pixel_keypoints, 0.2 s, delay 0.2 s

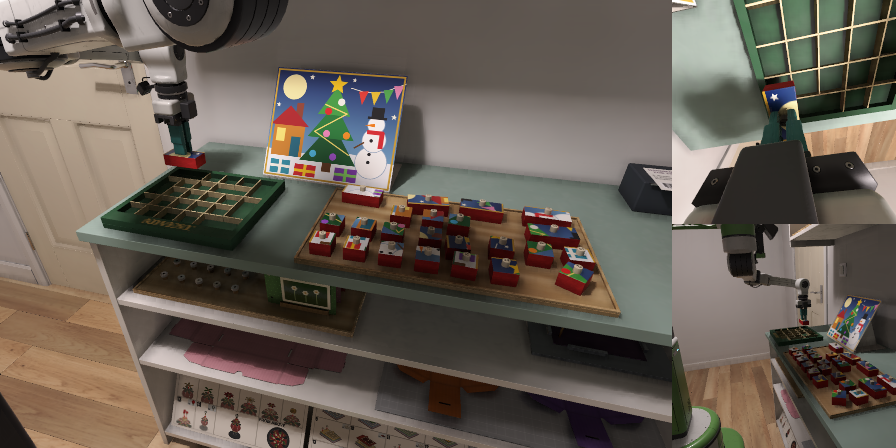R -368 -183 1001, -1 85 52, -27 50 -82, 12. Base. Camera 467, 0 -85 -52

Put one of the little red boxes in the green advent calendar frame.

R339314505351387500346391509 B500500500
